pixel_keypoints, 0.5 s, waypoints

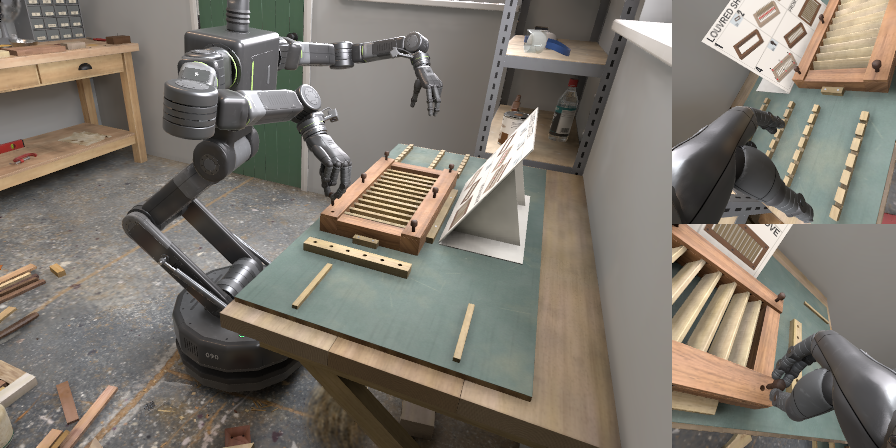R -7 -74 1086, -9 94 33, 78 27 -56, 8, tips 16 33 124, 24 56 125, 6 55 126, -10 43 56, -22 41 51. L 301 -403 1576, -6 88 47, -44 -44 78, 96, tips 15 12 123, 24 -106 124, 6 -106 125, -10 -40 66, -22 -39 60. Base. Camera 1333, 5 -88 -47

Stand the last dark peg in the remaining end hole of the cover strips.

R503381499493453498500456503t500509497i499498499m500494497r500499500l500500500 L590273500t500500500i500500500m500500500r500500499l500500500 B500500500
